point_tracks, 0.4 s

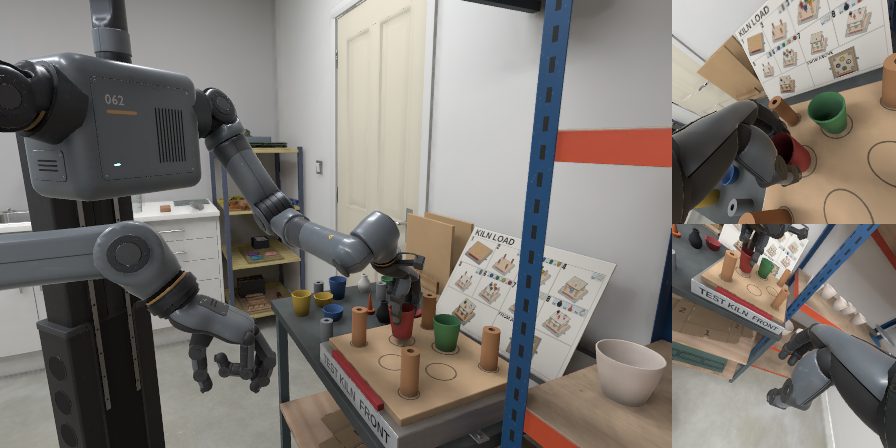R -146 215 537, 0 98 21, 99 -3 16, 50, tips 17 13 124, 27 80 125, 6 80 125, -13 40 67. L 150 193 845, 0 98 20, -57 17 -80, 45, tips 17 -12 124, 26 -72 124, 6 -74 125, -13 -42 57. Base. Camera 498, 0 -98 -21
0: (225.3, 297.0, 0.512)
1: (204.1, 380.2, 0.532)
2: (255.9, 375.5, 0.543)
3: (0.017, 0.013, 0.124)
4: (0.027, 0.080, 0.125)
5: (0.006, 0.080, 0.125)
6: (-0.013, 0.040, 0.067)
10: (405.4, 258.7, 0.821)
11: (396.8, 316.8, 0.819)
12: (409.6, 306.4, 0.871)
13: (0.017, -0.012, 0.124)
14: (0.026, -0.072, 0.124)
15: (0.006, -0.074, 0.125)
16: (-0.013, -0.042, 0.057)
base: (0.000, 0.000, 0.000)

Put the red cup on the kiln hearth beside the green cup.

0: (225.3, 296.9, 0.512)
1: (204.2, 380.1, 0.532)
2: (255.8, 375.4, 0.543)
3: (0.017, 0.014, 0.124)
4: (0.026, 0.080, 0.125)
10: (405.4, 263.8, 0.827)
11: (398.4, 320.2, 0.831)
12: (408.2, 312.0, 0.872)
13: (0.017, -0.019, 0.124)
14: (0.026, -0.070, 0.124)
15: (0.006, -0.069, 0.123)
16: (-0.013, -0.043, 0.056)
